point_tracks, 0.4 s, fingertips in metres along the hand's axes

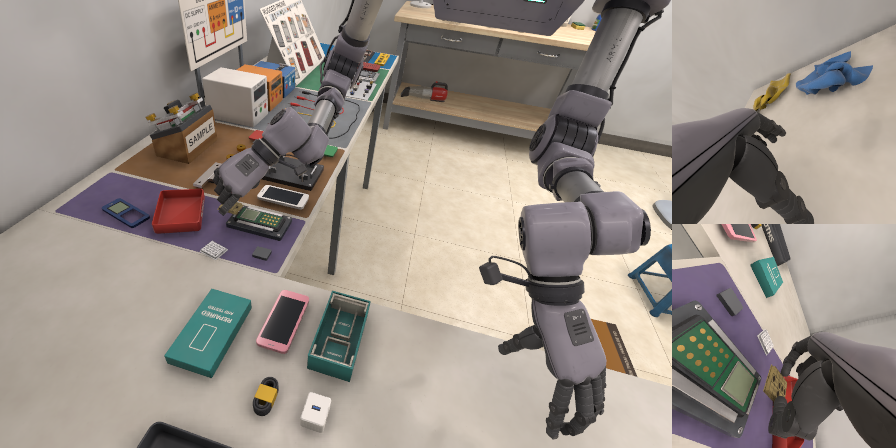R -248 -44 837, -61 51 61, -37 50 -78, 17, tips 16 24 109, 23 66 110, 5 45 62, -12 43 56, -28 40 51. L 274 227 519, -9 76 65, -29 -64 71, 96, tips 15 12 123, 26 -105 124, 5 -106 125, -16 -106 122, -40 -102 103. Base. Camera 585, 8 -75 -65
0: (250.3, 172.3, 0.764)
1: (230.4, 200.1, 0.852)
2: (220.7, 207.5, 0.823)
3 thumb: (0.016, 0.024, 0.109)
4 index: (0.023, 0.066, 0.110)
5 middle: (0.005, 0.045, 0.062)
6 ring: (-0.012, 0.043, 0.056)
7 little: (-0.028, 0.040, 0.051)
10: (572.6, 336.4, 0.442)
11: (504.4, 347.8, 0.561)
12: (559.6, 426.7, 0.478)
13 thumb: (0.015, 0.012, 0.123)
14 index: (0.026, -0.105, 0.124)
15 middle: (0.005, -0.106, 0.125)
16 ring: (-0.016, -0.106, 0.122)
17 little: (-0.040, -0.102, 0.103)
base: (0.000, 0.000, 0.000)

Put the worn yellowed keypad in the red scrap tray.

0: (204.1, 165.9, 0.765)
1: (187.9, 196.9, 0.847)
2: (181.4, 201.1, 0.830)
3 thumb: (0.016, 0.036, 0.105)
4 index: (0.022, 0.054, 0.105)
5 middle: (0.005, 0.045, 0.063)
7 little: (-0.027, 0.039, 0.051)
10: (573.0, 336.3, 0.442)
11: (504.8, 347.8, 0.560)
12: (560.0, 426.7, 0.478)
